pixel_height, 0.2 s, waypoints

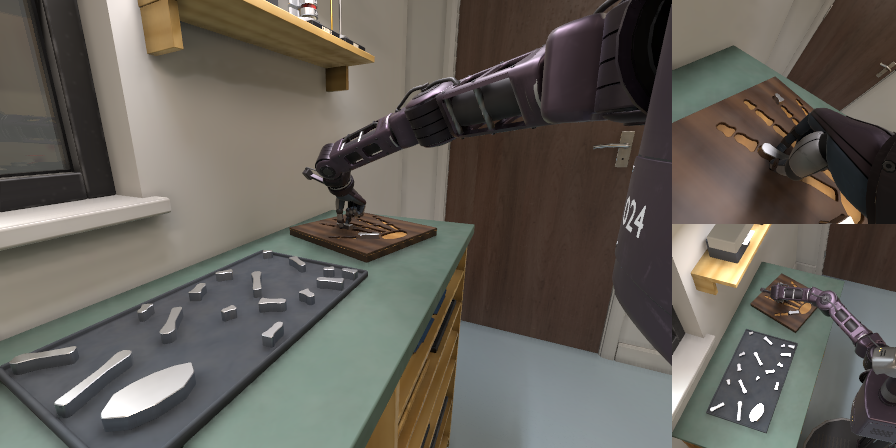R 20 224 831, -12 99 10, 64 0 77, 4, tips 13 26 105, 13 50 106, 6 37 59, -8 34 52, -17 34 47. Base. Camera 260, -1 26 97, 100 2 0

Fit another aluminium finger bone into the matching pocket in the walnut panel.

R344222037500500500515t500489499i499512499m500500501r500500501l500500501 B500500500
